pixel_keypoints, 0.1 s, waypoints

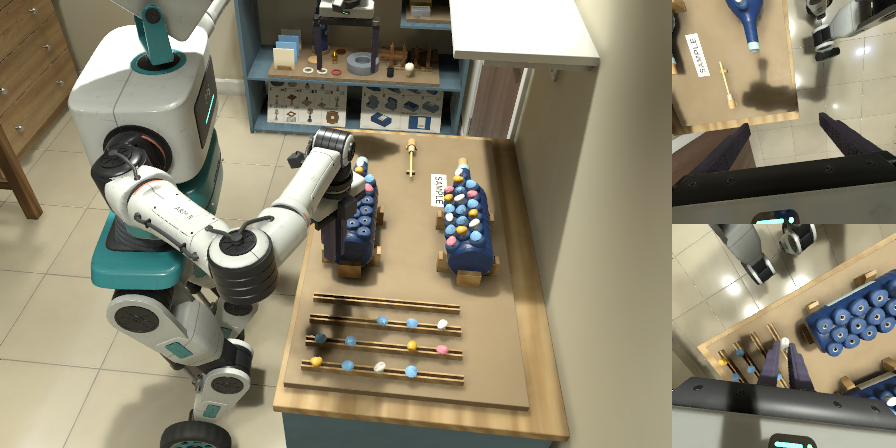R -4 55 1150, 0 72 70, 69 -51 52, 15. L 27 -414 1489, 0 72 70, -99 -7 8, 128. Base. Camera 988, 0 -72 -69

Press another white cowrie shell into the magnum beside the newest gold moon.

R507404535502474538511471525 L510197500481260500537265500 B500500500
